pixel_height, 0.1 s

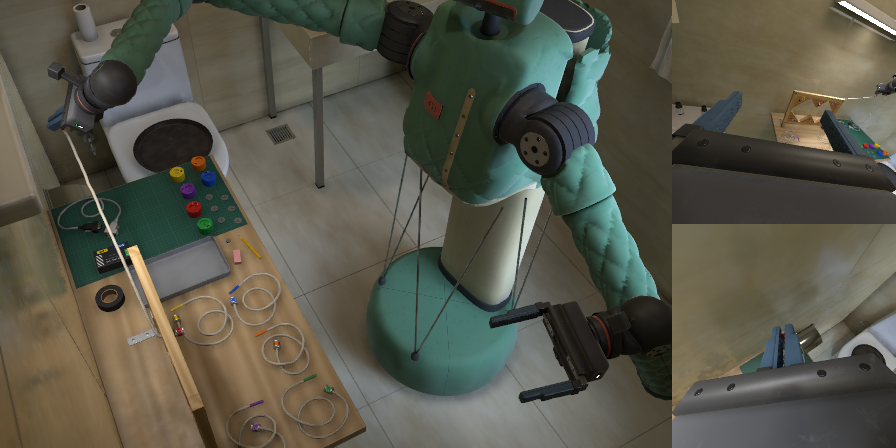R -597 972 1094, -79 61 12, -2 -23 97, 5. L 260 888 490, -97 7 -22, -22 -6 97, 110. Camera 1343, 0 77 64, 100 0 0

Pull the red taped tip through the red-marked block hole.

R053122370500500500495 L511356454500500500500
